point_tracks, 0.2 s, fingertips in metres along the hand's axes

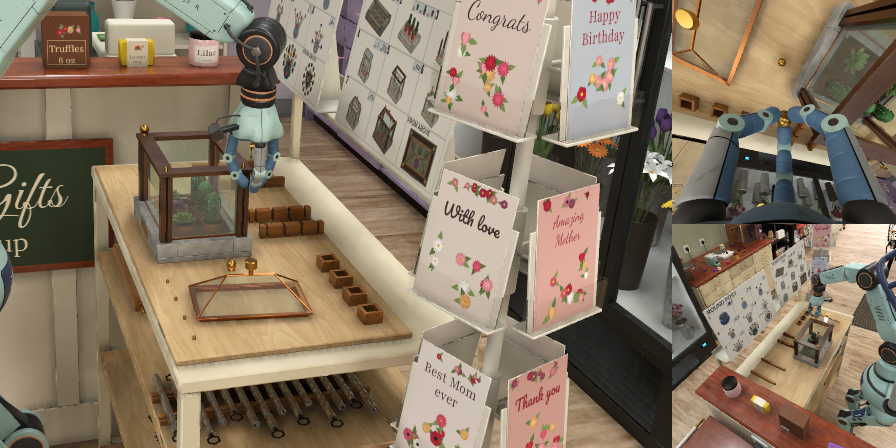R -146 -74 1712, -10 88 47, -27 -48 84, 11, tips 0 -13 146, 12 6 146, -13 8 146. Base. Camera 1617, 7 -92 -38
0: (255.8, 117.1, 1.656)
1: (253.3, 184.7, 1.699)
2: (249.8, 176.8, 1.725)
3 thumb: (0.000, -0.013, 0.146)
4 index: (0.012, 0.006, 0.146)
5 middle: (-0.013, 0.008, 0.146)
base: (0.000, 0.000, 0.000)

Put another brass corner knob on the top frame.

0: (255.0, 92.9, 1.653)
1: (251.6, 159.7, 1.701)
2: (249.4, 154.9, 1.718)
3 thumb: (0.000, 0.003, 0.137)
4 index: (-0.009, -0.005, 0.133)
5 middle: (0.008, -0.004, 0.132)
